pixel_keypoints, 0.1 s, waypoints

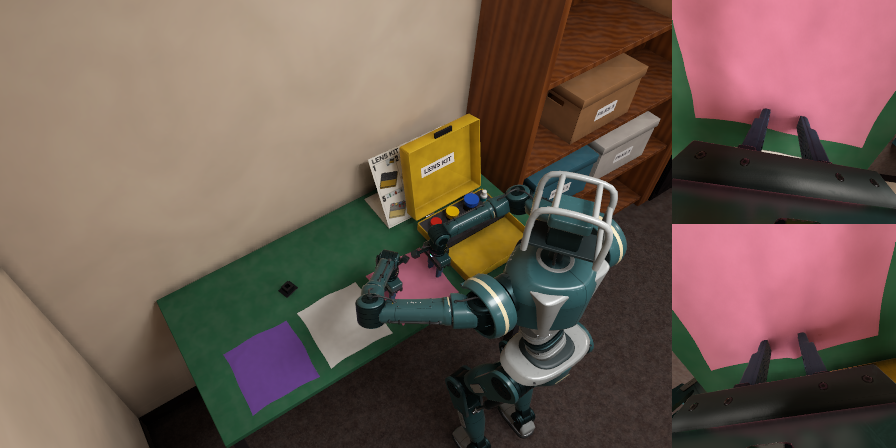R 370 171 2106, 7 64 77, -48 -65 59, 39. L 190 255 2053, 6 65 76, 49 65 -58, 39. Base. Camera 1764, -7 -64 -77

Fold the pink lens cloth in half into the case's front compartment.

R599538501600574502593560499 L551575500554610502547597499 B500500500
